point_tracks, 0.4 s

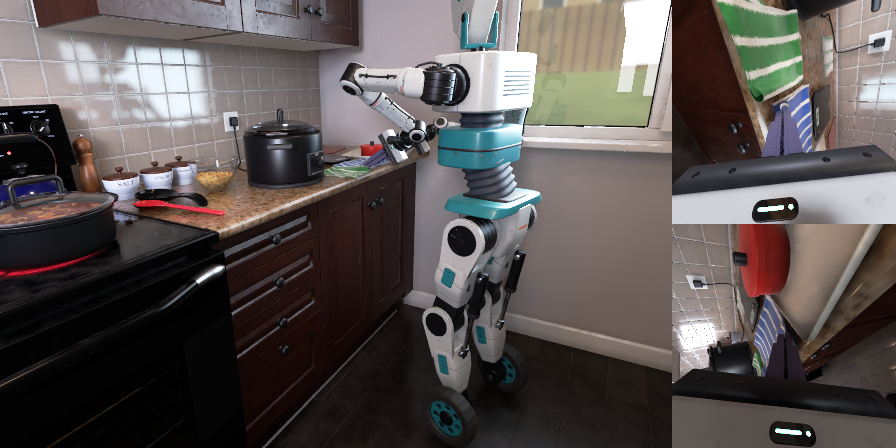R 238 -296 1853, -85 52 6, 53 84 15, 2. L 124 -237 1682, -65 38 65, -46 -89 5, 2. Base. Camera 1226, -3 -95 -31
0: (412.2, 141.3, 1.846)
1: (387.6, 153.7, 1.851)
2: (390.1, 158.0, 1.855)
10: (388.0, 149.2, 1.604)
11: (364.6, 161.5, 1.683)
12: (367.2, 166.4, 1.682)
base: (0.000, 0.000, 0.000)

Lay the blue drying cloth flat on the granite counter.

0: (413.7, 141.8, 1.843)
1: (389.3, 154.8, 1.850)
2: (391.6, 158.7, 1.853)
10: (389.7, 149.6, 1.599)
11: (366.3, 162.5, 1.678)
12: (368.7, 166.8, 1.676)
